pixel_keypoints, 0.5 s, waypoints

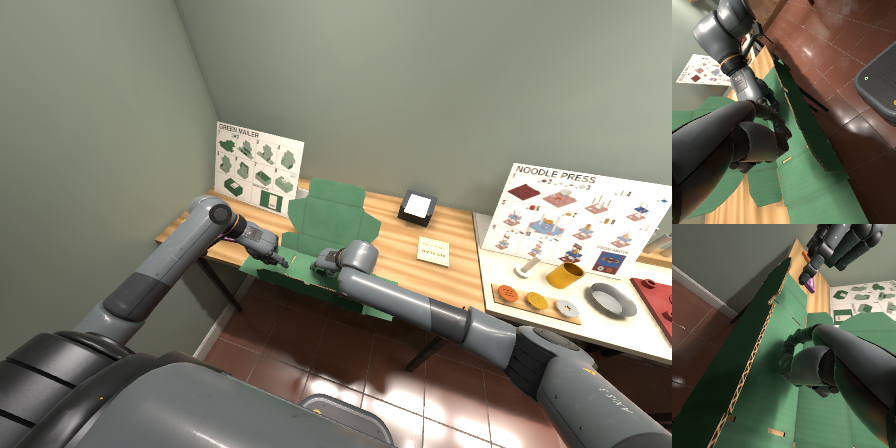R -16 159 723, 12 53 84, -87 -35 35, 0, tips 36 77 94, 30 110 121, 6 40 65, -13 38 60. L -203 101 674, -1 51 86, -98 -18 10, 0, tips 35 -78 94, 29 -105 122, 6 -40 65, -13 -38 60. Head 18 47. Camera 1453, 0 -68 -73

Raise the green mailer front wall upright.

R487552509497576506491572506t500500500i499494502m500500501r500500500 L399510554409544532415542539t501500500i500496499m500500500r500500500
